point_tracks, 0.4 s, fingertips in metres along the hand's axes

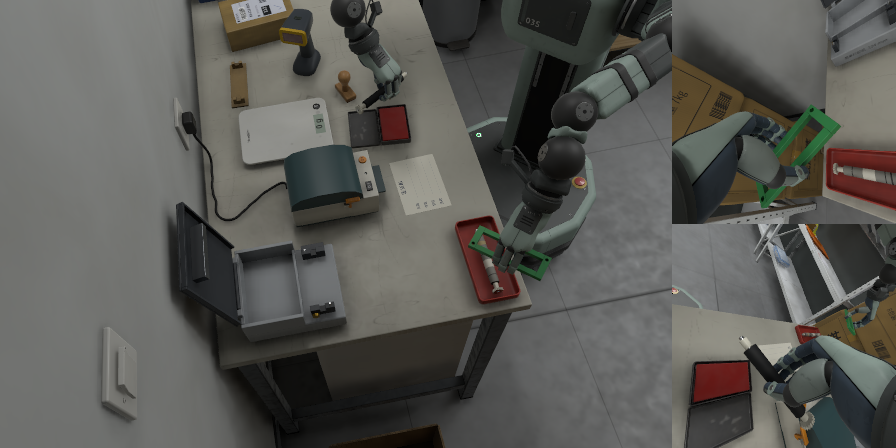R 111 -297 1322, 5 47 88, 72 59 -35, 13, tips 13 23 105, 18 48 106, 4 48 105, -11 47 102. L 308 48 1075, 8 49 87, 56 -74 37, 43, tips 13 -12 104, 17 -68 105, 4 -68 106, -10 -67 102. Base. Camera 1153, -8 -50 -86
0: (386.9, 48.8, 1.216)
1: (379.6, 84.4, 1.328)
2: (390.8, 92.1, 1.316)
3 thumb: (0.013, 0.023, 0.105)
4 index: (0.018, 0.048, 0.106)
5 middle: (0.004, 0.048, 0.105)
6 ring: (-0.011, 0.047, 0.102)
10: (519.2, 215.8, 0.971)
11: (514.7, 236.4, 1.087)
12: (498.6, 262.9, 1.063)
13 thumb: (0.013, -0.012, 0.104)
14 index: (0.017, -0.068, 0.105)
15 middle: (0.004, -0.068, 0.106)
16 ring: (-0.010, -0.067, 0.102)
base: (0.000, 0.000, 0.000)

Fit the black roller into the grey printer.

0: (413.6, 61.9, 1.234)
1: (406.1, 99.3, 1.341)
2: (414.4, 102.1, 1.336)
3 thumb: (0.013, 0.038, 0.100)
4 index: (0.017, 0.039, 0.103)
5 middle: (0.004, 0.044, 0.103)
6 ring: (-0.010, 0.045, 0.102)
10: (519.4, 216.0, 0.971)
11: (512.9, 239.6, 1.084)
12: (500.6, 259.8, 1.066)
13 thumb: (0.013, -0.034, 0.100)
14 index: (0.017, -0.056, 0.104)
15 middle: (0.004, -0.063, 0.105)
16 ring: (-0.011, -0.064, 0.101)
